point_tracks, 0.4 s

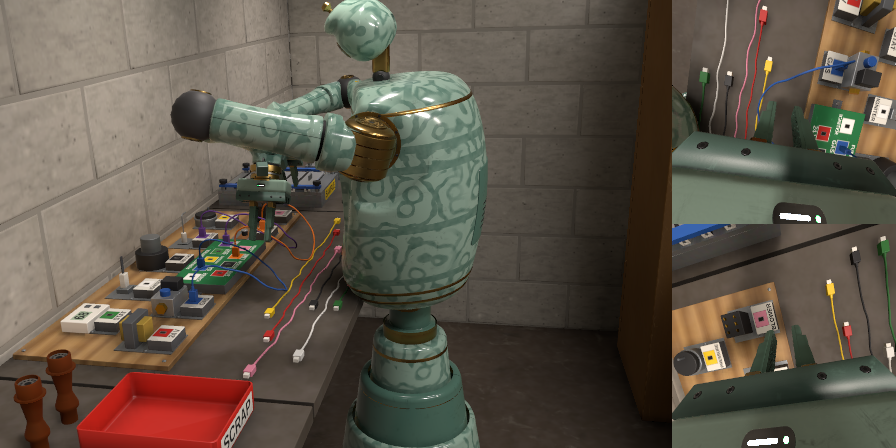R -129 -119 2013, 14 74 66, 97 3 -24, 23. L -165 25 1559, -8 99 -10, -98 -5 22, 23. Base. Camera 641, -4 -95 -31
0: (280.7, 145.9, 1.933)
1: (281.6, 180.4, 2.018)
2: (296.2, 180.6, 2.008)
10: (263.9, 180.0, 1.570)
11: (249.8, 234.0, 1.563)
12: (268.6, 235.1, 1.554)
base: (0.000, 0.000, 0.000)

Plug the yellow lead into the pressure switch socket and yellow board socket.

0: (287.3, 168.3, 1.928)
1: (291.5, 188.4, 2.040)
2: (306.0, 188.6, 2.029)
10: (281.7, 204.1, 1.586)
11: (261.9, 251.7, 1.534)
12: (281.0, 252.8, 1.524)
